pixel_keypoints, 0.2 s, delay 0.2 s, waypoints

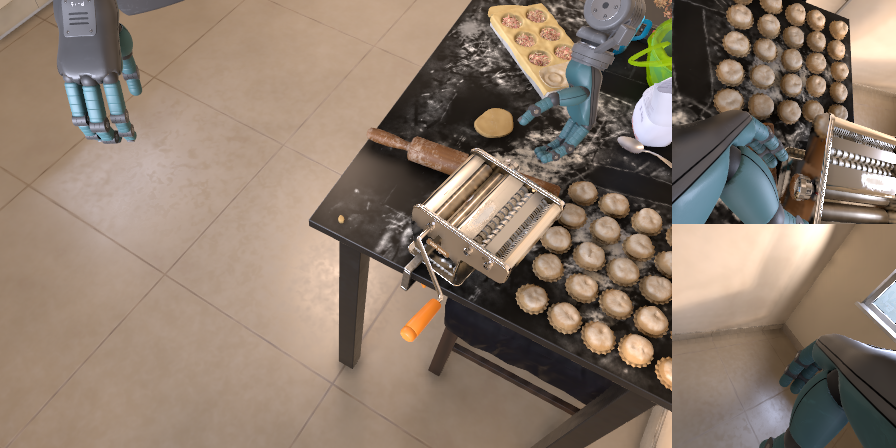R -246 -137 691, 4 54 84, 3 84 -54, 60, tips 15 9 124, 21 84 125, 4 84 125, -12 85 122. L 335 -144 966, -81 56 16, -57 -68 -46, 66, tips 15 -6 125, 21 -87 126, 4 -88 125, -12 -88 122. Base. Camera 886, 0 -54 -84

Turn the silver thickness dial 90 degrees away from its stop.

R254202500299293498288363502t500500501i500501500m500500500r500500500 L769326528696344517713411515t500500500i500500500m500500500r500500500 B500500500
